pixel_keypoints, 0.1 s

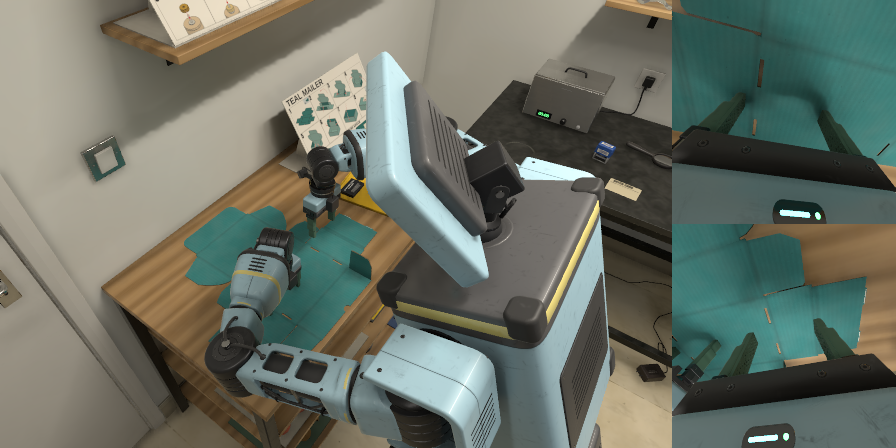R -39 1 1287, -2 73 68, 58 -54 61, 79. L -141 191 1193, -1 70 72, 59 -58 57, 102. Base. Camera 1802, 1 -70 -72

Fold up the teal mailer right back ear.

R472446528462509525483479528 L443567503461586503431631504 B500500500
